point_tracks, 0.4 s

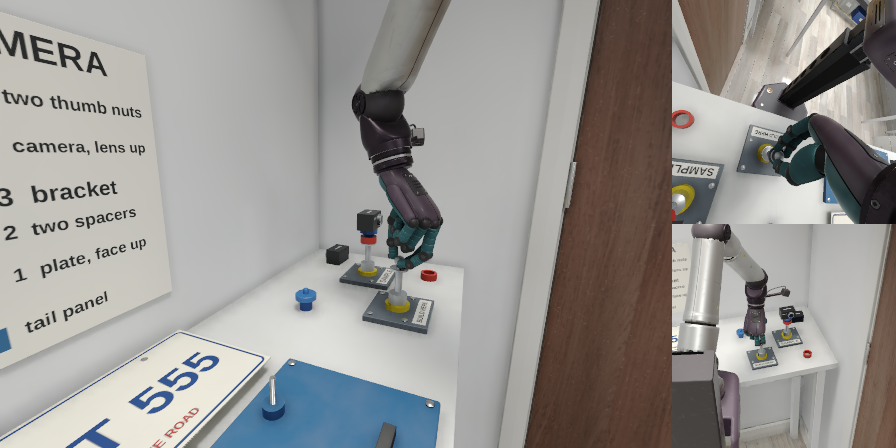R 104 51 501, -24 88 42, 70 45 -55, 8, tips 15 34 124, 24 58 125, 6 57 124, -10 43 56, -22 42 51. Base. Camera 259, 1 -98 -22
0: (426.9, 185.4, 0.451)
1: (392.8, 250.6, 0.508)
2: (407.1, 259.5, 0.493)
3: (0.015, 0.034, 0.124)
4: (0.024, 0.058, 0.125)
5: (0.006, 0.057, 0.124)
6: (-0.010, 0.043, 0.056)
7: (-0.022, 0.042, 0.051)
base: (0.000, 0.000, 0.000)

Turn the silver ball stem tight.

0: (426.1, 185.7, 0.449)
1: (395.3, 252.1, 0.506)
2: (405.1, 258.7, 0.494)
3: (0.018, 0.052, 0.118)
4: (0.022, 0.050, 0.122)
5: (0.006, 0.052, 0.123)
6: (-0.010, 0.042, 0.056)
7: (-0.021, 0.041, 0.051)
